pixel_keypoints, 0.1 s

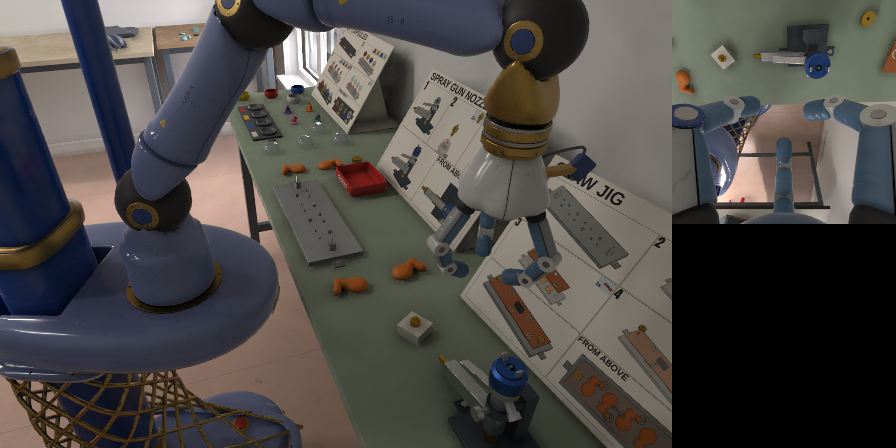R 167 50 530, 0 83 56, -24 55 -80, 45, tips 0 -34 141, 25 14 135, -25 14 135. Base. Camera 605, -1 -83 -55

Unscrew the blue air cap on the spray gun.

R682475504672584498646637507t500499496i506503502m494504502 B500500500
